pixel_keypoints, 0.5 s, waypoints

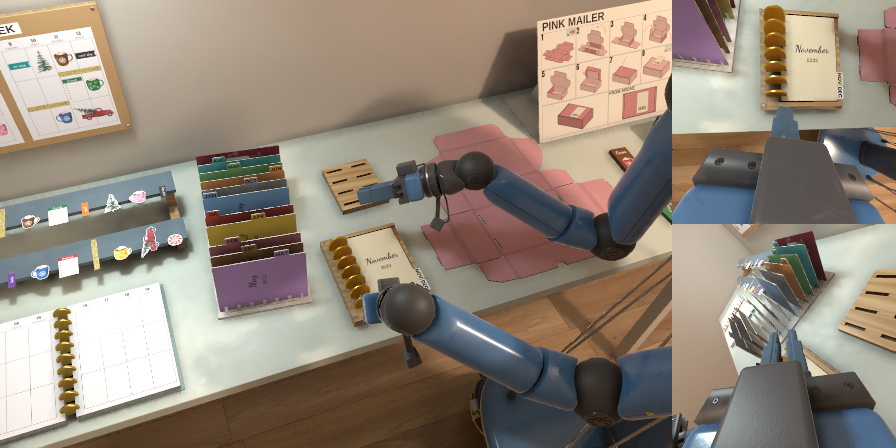R 60 -58 1224, -93 20 31, 25 -28 93, 13. L 82 146 1106, -12 9 99, 99 -11 13, 0. Base. Camera 1035, 3 -64 -77

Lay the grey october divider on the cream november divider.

R522356524476412519475400516 L556620501549616501536618501 B500500500
